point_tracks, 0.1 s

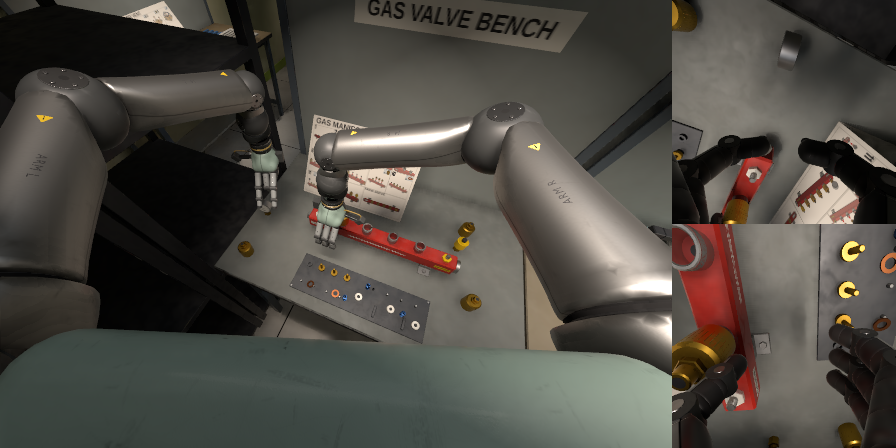R -10 22 732, -1 55 84, -38 77 -51, 72, tips 0 -42 145, 23 47 147, 0 48 146, -23 46 146. L -207 -136 769, 0 53 85, 4 -84 53, 22, tips 0 21 129, 23 -103 129, 0 -19 131, -23 -102 129. Base. Head 2 57. Camera 753, 0 -54 -84
0: (331.6, 207.0, 0.631)
1: (337.2, 218.8, 0.755)
2: (326.0, 241.5, 0.708)
3: (0.000, -0.042, 0.145)
4: (0.023, 0.047, 0.147)
5: (0.000, 0.048, 0.146)
6: (-0.023, 0.046, 0.146)
10: (263.6, 154.1, 0.667)
11: (274.4, 177.7, 0.780)
12: (272.0, 187.1, 0.758)
13: (0.000, 0.021, 0.129)
14: (0.023, -0.103, 0.129)
15: (0.000, -0.019, 0.131)
16: (-0.023, -0.102, 0.129)
base: (0.000, 0.000, 0.000)
head: (0.043, 0.995)

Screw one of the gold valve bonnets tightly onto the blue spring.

0: (328.5, 200.0, 0.646)
1: (334.6, 212.3, 0.771)
2: (323.2, 235.2, 0.722)
3: (0.000, -0.047, 0.145)
4: (0.023, 0.046, 0.146)
5: (0.000, 0.048, 0.147)
6: (-0.023, 0.047, 0.146)
10: (263.3, 154.1, 0.670)
11: (274.1, 177.7, 0.783)
12: (271.7, 187.0, 0.760)
13: (0.000, 0.020, 0.129)
16: (-0.023, -0.102, 0.130)
base: (0.000, 0.001, 0.001)
